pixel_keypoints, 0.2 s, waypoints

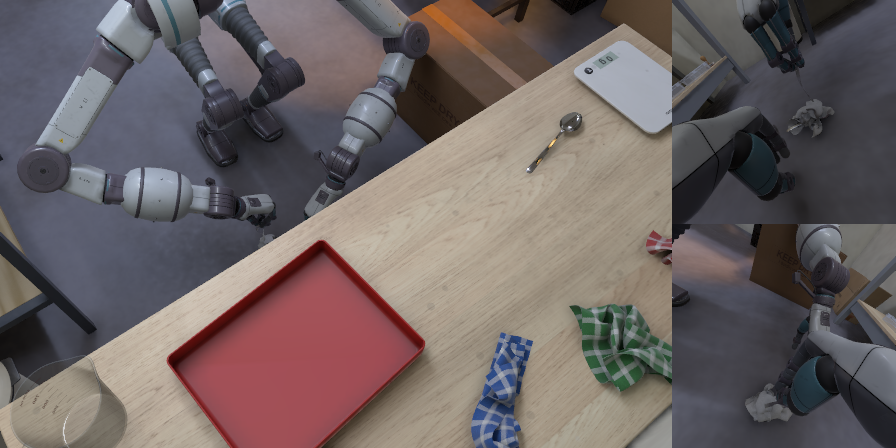R -244 -12 1865, -6 47 88, 91 -33 24, 0, tips 20 48 152, 29 61 154, 6 61 154. L -60 -8 1961, 0 50 86, 56 -72 41, 26, tips 22 -35 153, 29 -81 154, 6 -81 154. Base. Camera 1790, 0 -50 -87

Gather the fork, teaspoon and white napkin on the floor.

R426469498423496498429493499t502509497i500494498m501497498 L480467500486486501476504499t500500500i500500500m500500500 B500500500
